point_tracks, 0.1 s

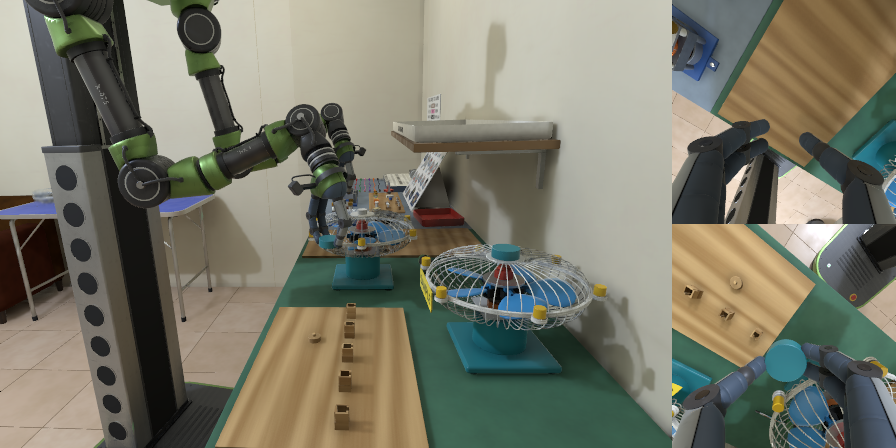R -12 29 840, 3 97 26, -60 -19 78, 35, tips 0 -26 145, 12 26 146, -12 26 146. L 28 -118 1320, 3 97 25, 45 21 -87, 32, tips 0 25 145, 12 -24 146, -12 -24 146. Base. Camera 407, -3 -97 -25
0: (327.0, 179.6, 0.809)
1: (337.2, 239.6, 0.818)
2: (321.7, 234.0, 0.861)
3: (0.000, -0.026, 0.145)
4: (0.012, 0.026, 0.146)
5: (-0.012, 0.026, 0.146)
10: (342.5, 150.1, 1.289)
11: (347.3, 188.3, 1.297)
12: (339.8, 186.1, 1.342)
13: (0.000, 0.025, 0.145)
14: (0.012, -0.024, 0.146)
15: (-0.012, -0.024, 0.146)
base: (0.000, 0.000, 0.000)

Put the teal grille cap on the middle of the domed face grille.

0: (338.5, 154.9, 0.848)
1: (345.7, 211.9, 0.863)
2: (334.5, 208.8, 0.895)
3: (0.000, -0.015, 0.142)
4: (0.012, 0.018, 0.144)
5: (-0.012, 0.018, 0.145)
10: (342.5, 150.1, 1.289)
11: (347.4, 188.3, 1.297)
12: (339.9, 186.1, 1.343)
